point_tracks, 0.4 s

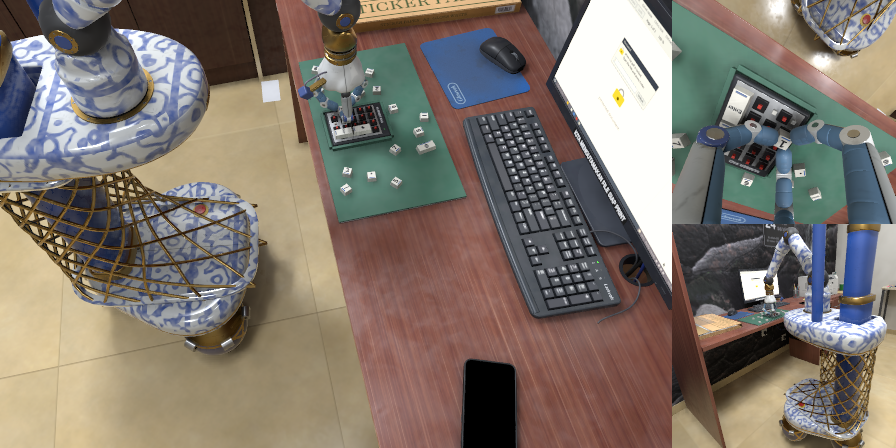R 13 -234 1189, 3 52 85, -21 -83 52, 16, tips 0 -15 132, 14 8 132, -14 8 133. Base. Camera 1672, -4 -52 -85
0: (340.0, 66.1, 1.086)
1: (343.3, 116.3, 1.179)
2: (339.6, 103.7, 1.198)
3: (0.000, -0.015, 0.132)
4: (0.014, 0.008, 0.132)
5: (-0.014, 0.008, 0.133)
base: (0.000, 0.000, 0.000)

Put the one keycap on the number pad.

0: (339.8, 66.8, 1.088)
1: (342.5, 114.3, 1.185)
2: (340.2, 106.9, 1.195)
3: (0.000, -0.010, 0.130)
4: (0.007, 0.004, 0.128)
5: (-0.007, 0.004, 0.128)
